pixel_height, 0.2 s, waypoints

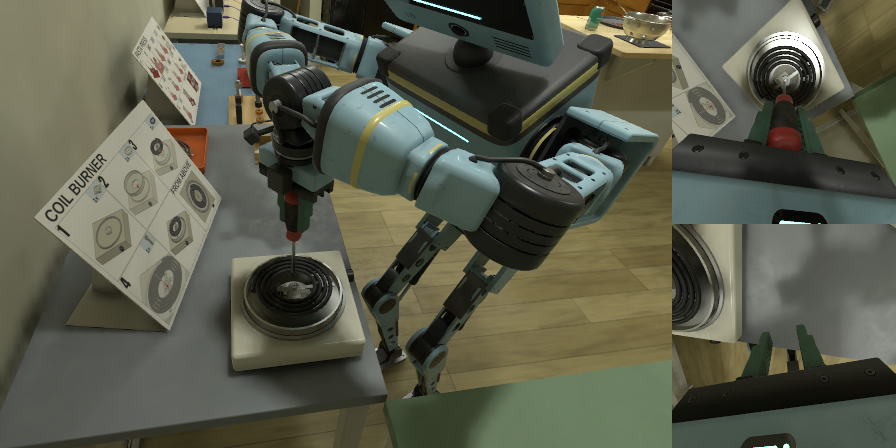R -52 521 740, 0 100 -1, -56 1 83, 33. L -33 433 526, -1 100 1, 78 1 -62, 29. Base. Camera 681, 5 64 77, 100 -8 0

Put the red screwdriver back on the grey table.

R292186159 L296212253505471505472 B500500500
